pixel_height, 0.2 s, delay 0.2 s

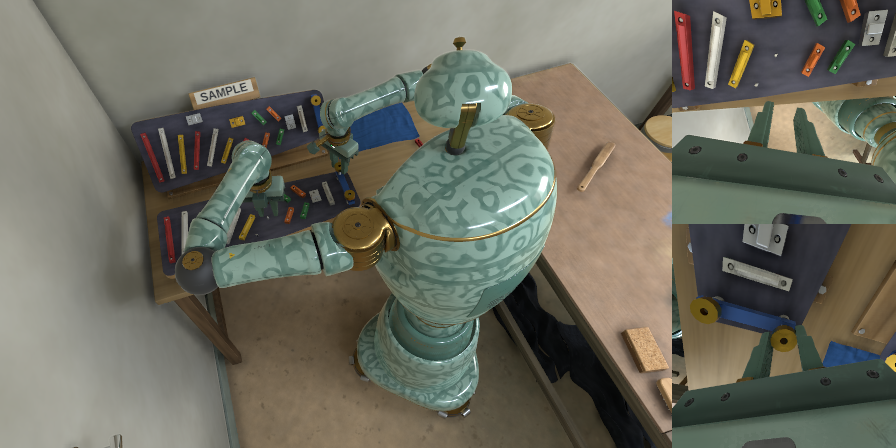R -38 1008 861, -1 100 0, -74 -1 68, 30. L -228 948 662, 0 100 0, 100 0 0, 27. Base. Camera 1120, -4 84 54, 100 5 0

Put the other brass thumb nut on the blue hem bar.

R339165112502397499470 L267210172 B500500500
